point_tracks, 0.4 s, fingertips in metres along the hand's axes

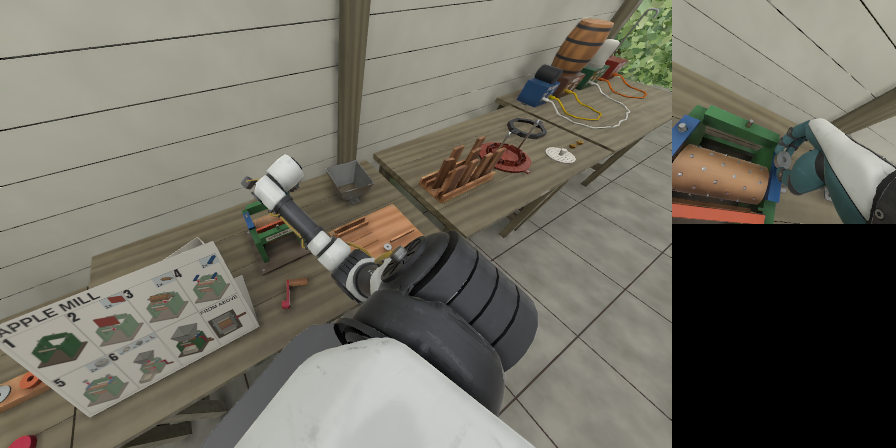R -172 -84 793, -1 62 78, -28 -75 59, 17, tips 10 36 123, 26 65 125, 6 70 125, -10 44 56, -22 42 51. Base. Head -50 51. Camera 1495, 1 -62 -79
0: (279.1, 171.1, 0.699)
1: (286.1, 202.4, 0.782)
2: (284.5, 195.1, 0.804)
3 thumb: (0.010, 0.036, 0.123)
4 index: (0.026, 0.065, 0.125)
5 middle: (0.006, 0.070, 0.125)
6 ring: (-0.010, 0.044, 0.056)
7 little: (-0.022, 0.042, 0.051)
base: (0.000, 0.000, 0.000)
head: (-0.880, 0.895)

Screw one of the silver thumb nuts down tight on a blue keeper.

0: (278.3, 170.8, 0.698)
1: (284.1, 200.8, 0.785)
2: (285.4, 196.4, 0.798)
3 thumb: (0.027, 0.076, 0.100)
4 index: (0.021, 0.044, 0.117)
5 middle: (0.005, 0.049, 0.116)
6 ring: (-0.010, 0.043, 0.056)
7 little: (-0.021, 0.042, 0.051)
head: (-0.878, 0.894)
